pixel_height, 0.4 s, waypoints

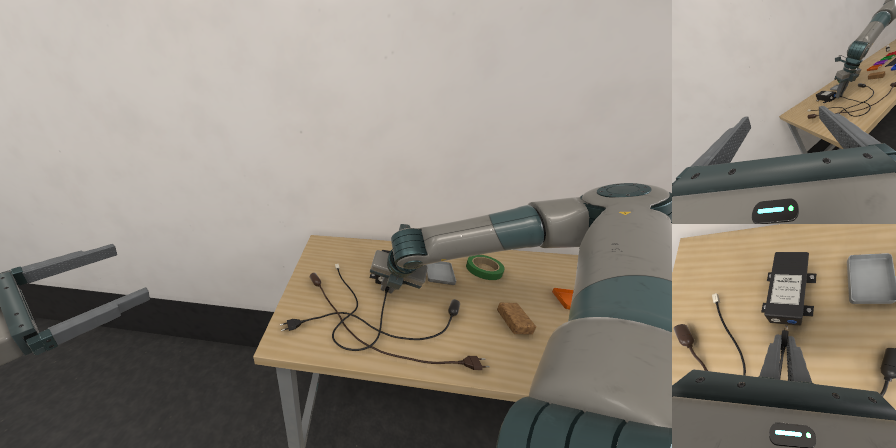R 152 518 603, -1 85 52, 94 18 -28, 12. L -385 297 383, 60 7 79, 76 26 -60, 128. Camera 553, 0 46 89, 100 0 0

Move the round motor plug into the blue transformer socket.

R390288031512500539488 L122272256500500500500
